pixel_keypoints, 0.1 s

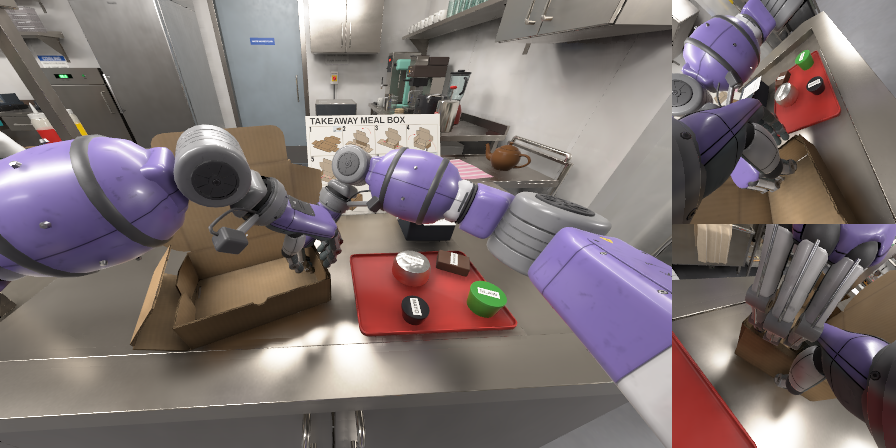R -43 88 488, 6 81 59, -91 28 -30, 5, tips 16 38 123, 21 59 125, 4 59 124, -12 59 122. L -41 68 393, -6 73 68, -92 22 -32, 34, tips 15 -23 124, 21 -72 126, 4 -71 125, -12 -71 122. Base. Head -14 34. Camera 1273, 0 -83 -56

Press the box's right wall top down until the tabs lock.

R472493503484558501475562505t501509497i500496499m500498500r500499500 L473479518458567507490552510t500501500i500500500r500500500 B500500500
